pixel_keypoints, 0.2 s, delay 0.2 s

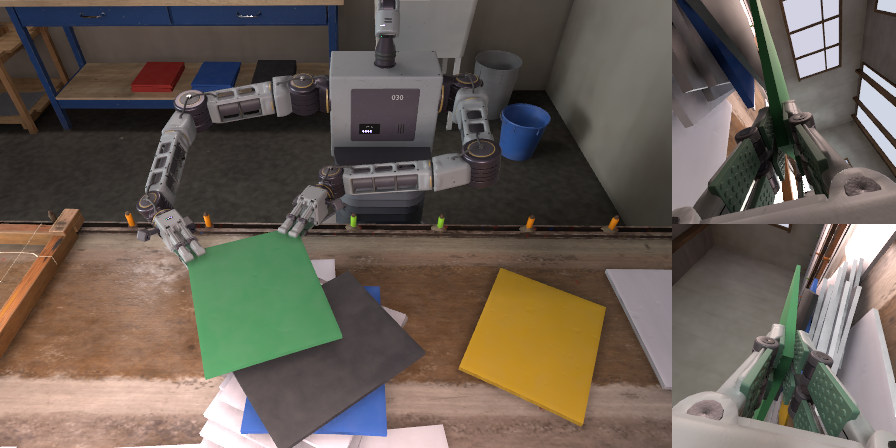R -333 75 1105, 62 50 -61, 4 75 66, 10. L -111 22 1156, -44 60 -66, -2 -75 -66, 10. Camera 1000, -1 -72 -69

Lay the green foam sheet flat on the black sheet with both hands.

R346548444372584445374594442 L486485478467526476468537472
